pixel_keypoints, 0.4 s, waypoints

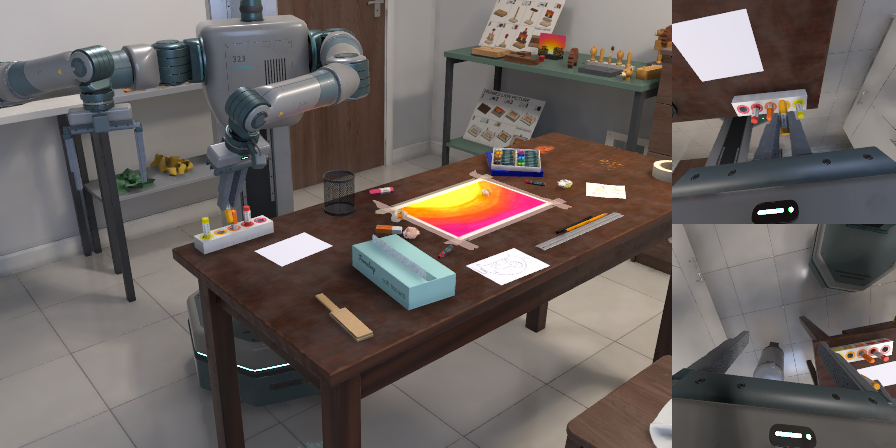R -506 -99 1516, 2 91 41, 96 -14 26, 128. L -243 -50 1509, -26 69 68, -76 28 -58, 16. Base. Camera 686, -2 -91 -41

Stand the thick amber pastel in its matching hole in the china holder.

R268356500242439500310427500 L404435518379479522390473521 B499500500
